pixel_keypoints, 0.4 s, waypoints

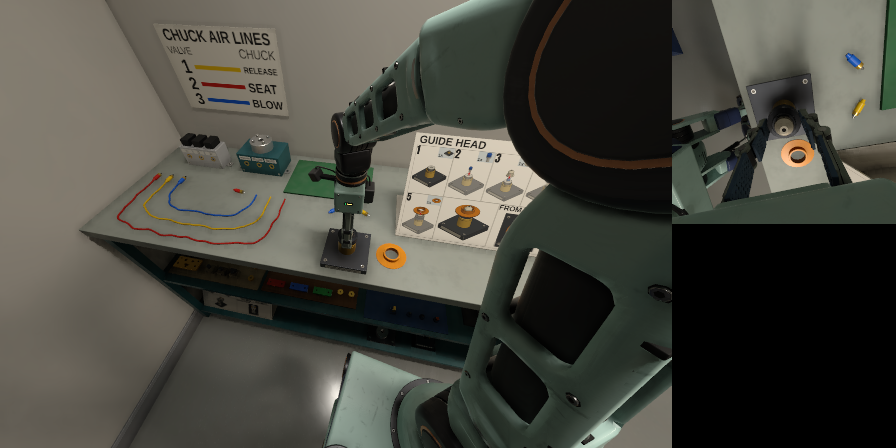R 31 22 603, 0 65 76, 12 -76 64, 53. Base. Camera 568, 0 -65 -76

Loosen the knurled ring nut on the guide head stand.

R513463499519520518503503484 B500500500
